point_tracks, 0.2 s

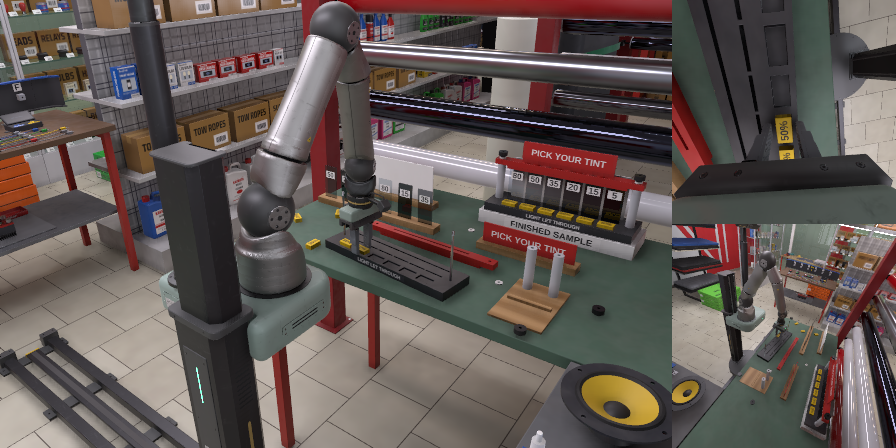R 67 59 1446, 3 90 43, -73 32 -61, 34. Base. Camera 715, -4 -90 -43
0: (359.9, 203.3, 1.394)
1: (367.6, 241.9, 1.463)
2: (353.3, 249.0, 1.430)
base: (0.000, 0.000, 0.000)

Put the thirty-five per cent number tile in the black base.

0: (359.7, 198.3, 1.388)
1: (367.1, 237.2, 1.457)
2: (353.5, 244.5, 1.422)
